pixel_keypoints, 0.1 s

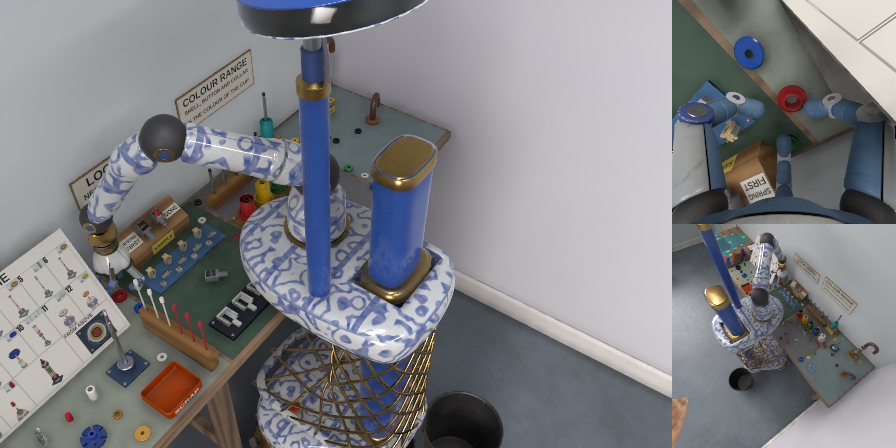R -553 159 1709, 0 69 72, -98 -16 15, 47, tips 0 -31 132, 27 16 133, -27 16 133. Base. Camera 1376, 0 -69 -72

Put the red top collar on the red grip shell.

R275547501298595501274588501t500500500i500500500m500500500 B500500500
